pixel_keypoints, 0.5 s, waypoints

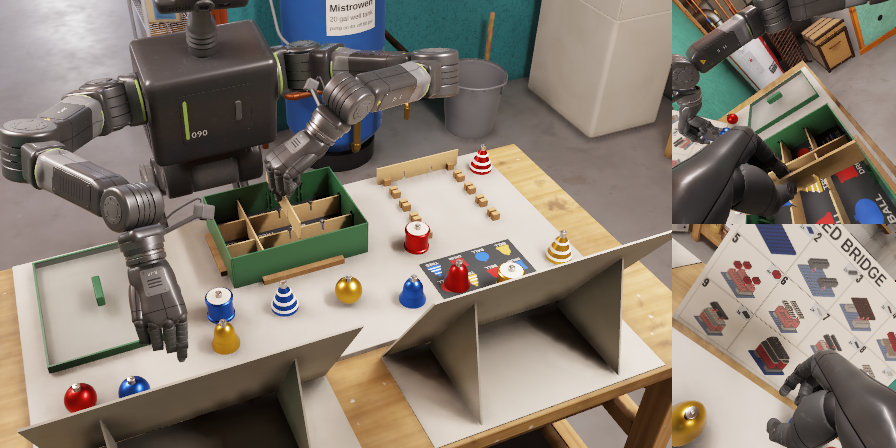R -243 184 1189, 2 80 60, 38 55 -75, 17, tips 15 25 124, 15 69 126, 7 43 74, -10 41 66, -21 39 60. L -99 -55 1440, -12 78 62, 87 -22 43, 0, tips 15 -40 124, 16 -53 126, 6 -45 62, -10 -43 56, -22 -42 51. Base. Camera 1852, -1 -78 -63

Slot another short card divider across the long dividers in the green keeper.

R330589500339668499344688501i500500500m500500500r500500500l501500499 L451383505453462505440466504t502491497i502511496m500500500r500500500l501501500 B500500500
